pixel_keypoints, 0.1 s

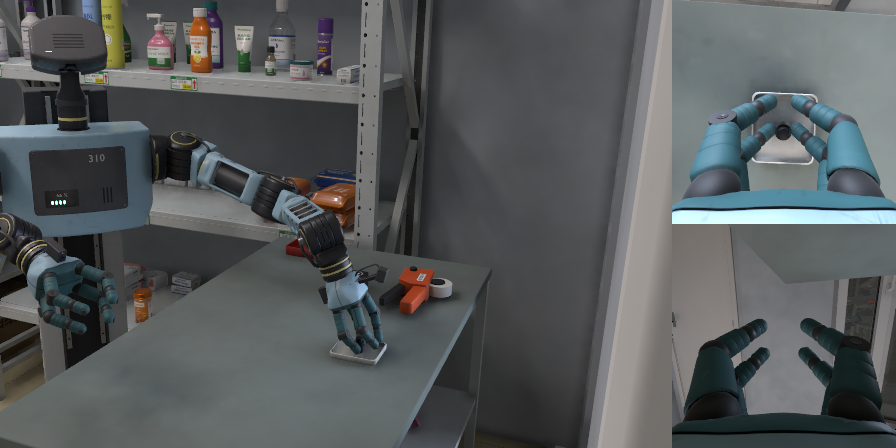R -363 132 1071, 75 50 -43, 59 -22 77, 33, tips 18 -25 131, 19 25 131, -19 25 131, -19 -25 131. L 57 217 1328, 38 91 14, -31 27 -91, 13, tips 19 15 131, 19 -15 131, -19 -17 131, -19 15 131. Base. Camera 1436, 2 -96 -29

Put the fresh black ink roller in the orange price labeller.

R214567500243639498275620501t500499500i500500500m500500500r500500500 L505584499528674504531667495t500494497i500510495m500511496r500488495 B500500500
